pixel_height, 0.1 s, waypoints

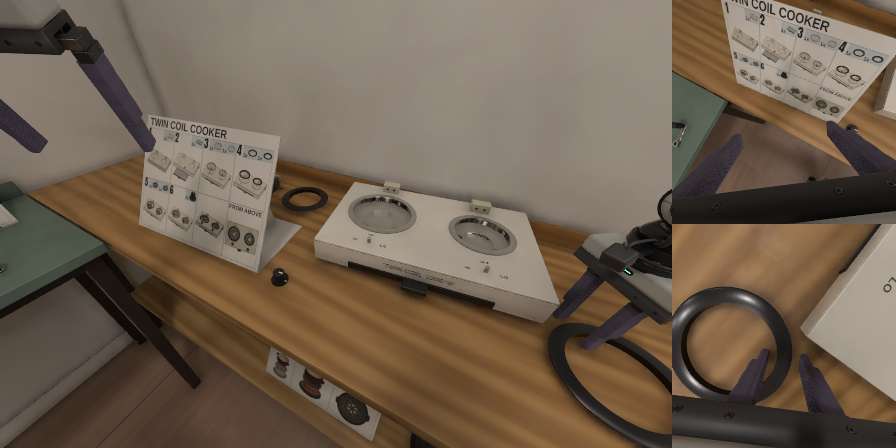R 430 412 238, -1 100 0, -10 0 99, 46. L -337 113 338, -9 93 36, 99 4 13, 128. Base. Head 13 37. Camera 428, 0 61 80, 100 0 0

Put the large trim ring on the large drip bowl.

R576326016501500499454 L090140315 B500500500
